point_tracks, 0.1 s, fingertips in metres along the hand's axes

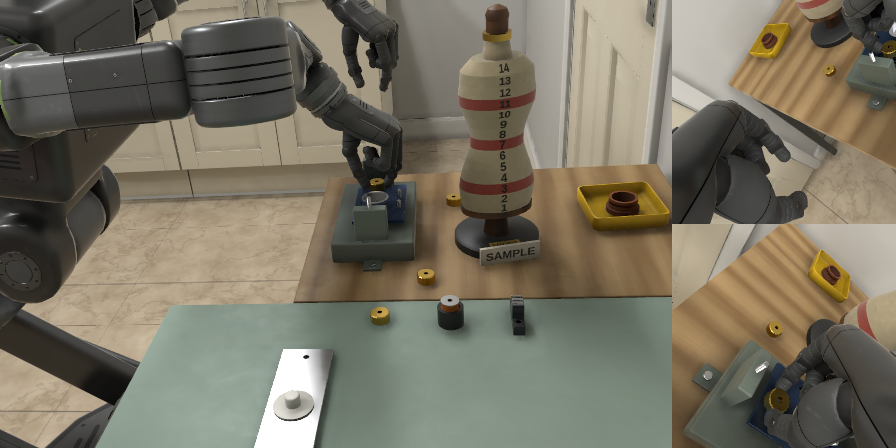R 59 -64 1060, 9 87 48, 99 -6 -9, 8, tips 14 30 124, 15 62 125, 6 44 70, -10 40 62, -21 39 56. L 59 -236 1206, 10 87 48, -80 -22 56, 18, tips 15 -24 125, 16 -70 126, 6 -44 74, -10 -41 66, -22 -39 60. Base. Camera 518, -10 -87 -48
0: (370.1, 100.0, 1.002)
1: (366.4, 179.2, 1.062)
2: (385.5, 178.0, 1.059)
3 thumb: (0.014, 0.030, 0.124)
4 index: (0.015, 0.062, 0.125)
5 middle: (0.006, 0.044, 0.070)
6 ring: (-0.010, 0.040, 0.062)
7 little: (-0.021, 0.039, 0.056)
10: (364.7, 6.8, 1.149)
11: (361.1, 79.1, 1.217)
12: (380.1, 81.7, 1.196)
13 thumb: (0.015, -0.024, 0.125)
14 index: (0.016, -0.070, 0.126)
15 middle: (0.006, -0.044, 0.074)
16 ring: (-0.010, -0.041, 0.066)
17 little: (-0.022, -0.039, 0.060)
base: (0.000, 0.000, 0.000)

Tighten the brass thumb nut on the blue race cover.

0: (369.3, 99.4, 1.002)
1: (369.8, 177.0, 1.065)
2: (381.3, 179.4, 1.054)
3 thumb: (0.017, 0.043, 0.120)
4 index: (0.017, 0.047, 0.120)
5 middle: (0.006, 0.044, 0.067)
6 ring: (-0.010, 0.040, 0.059)
7 little: (-0.021, 0.039, 0.054)
10: (364.7, 6.9, 1.149)
11: (361.2, 79.2, 1.217)
12: (380.1, 81.7, 1.196)
14 index: (0.015, -0.070, 0.126)
17 little: (-0.021, -0.039, 0.060)
